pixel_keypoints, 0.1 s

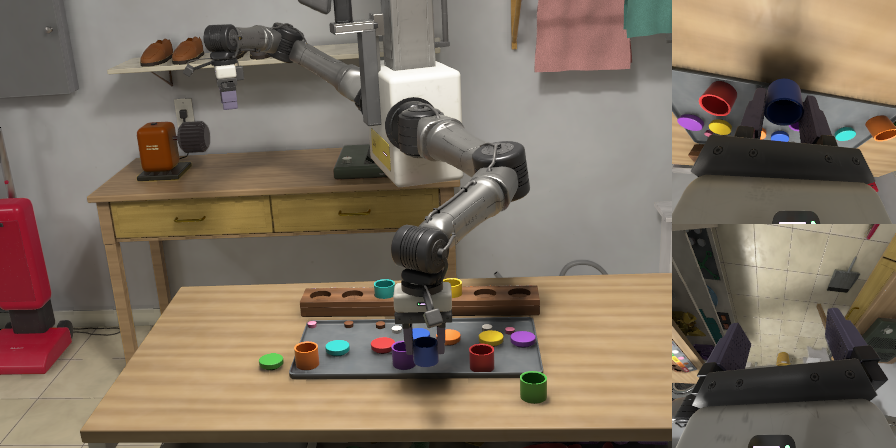R -296 -339 2362, 8 94 33, -18 -31 93, 94. L 153 204 1462, 8 94 33, -99 4 13, 42. Base. Camera 763, -8 -94 -33

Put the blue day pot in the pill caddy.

R388251500 L571552527559648527591646527 B500500500
